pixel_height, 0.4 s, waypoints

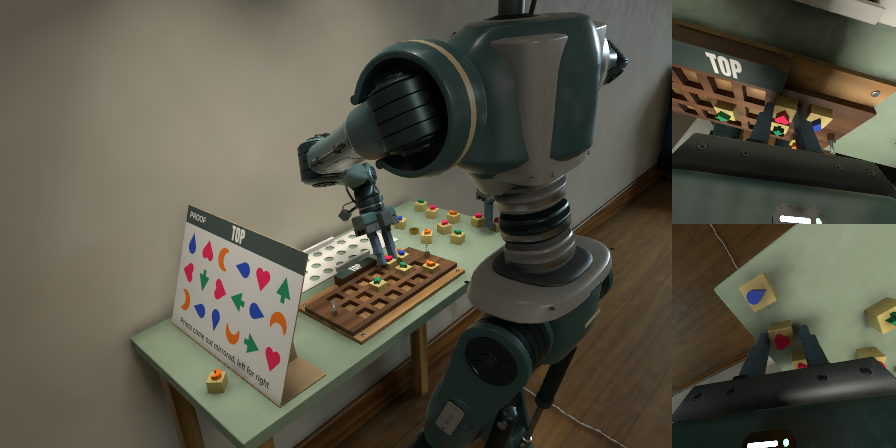R 394 599 1308, 0 100 0, -90 0 -44, 42. L 72 584 1113, 22 90 -37, 74 9 67, 28. Base. Camera 628, -4 40 92, 100 9 0

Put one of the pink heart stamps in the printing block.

R496221026500500499500 L386258040500500500497 B500500500
